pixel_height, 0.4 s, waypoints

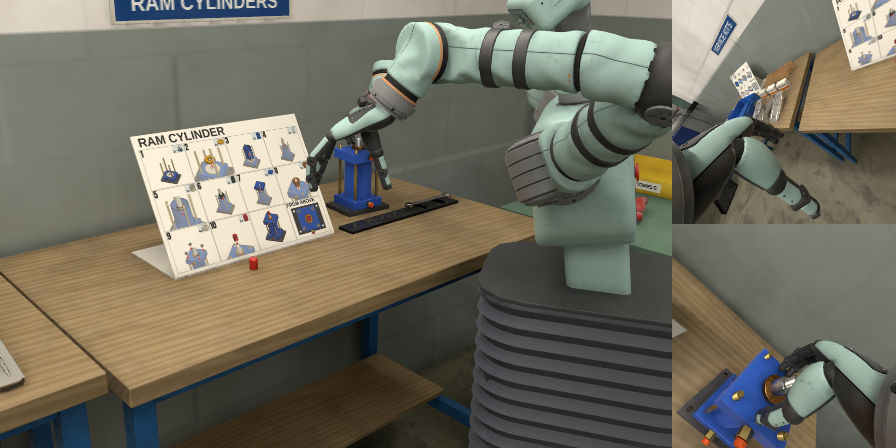R 60 399 1779, 0 100 1, -58 -1 82, 54, tips 13 2 104, 18 68 105, 3 69 105. L 23 267 941, 0 100 0, 100 0 0, 81, tips 13 10 103, 18 -89 104, 3 -90 105. Base. Camera 576, 0 33 94, 100 -1 0

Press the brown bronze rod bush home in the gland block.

R358138185499500500493t500507500i500500500m500500500 L350181308 B500500500
